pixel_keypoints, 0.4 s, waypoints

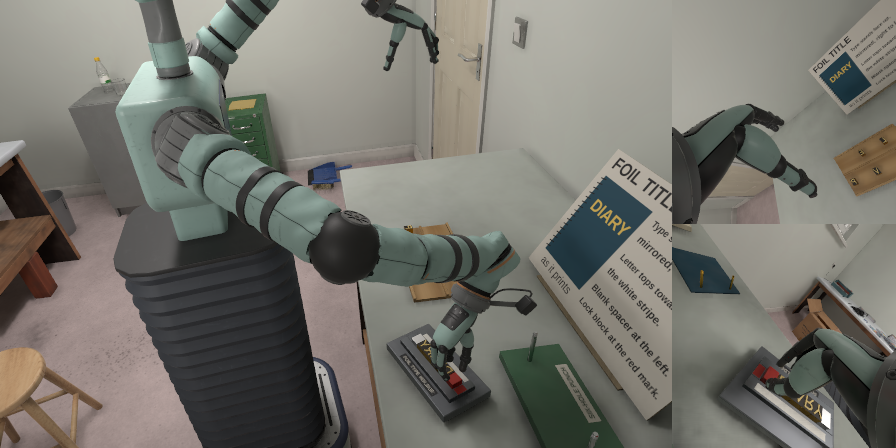R 199 247 751, 17 90 40, -89 31 -34, 12, tips 13 22 105, 13 56 106, 5 37 62. L 150 -325 892, 10 82 56, -97 20 -13, 81, tips 13 10 103, 18 -89 104, 3 -90 105. Base. Camera 1554, -10 -82 -56

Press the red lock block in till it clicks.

R615636487621714496612722501t500506500i501491500m500500500 L573159500550263500597251500
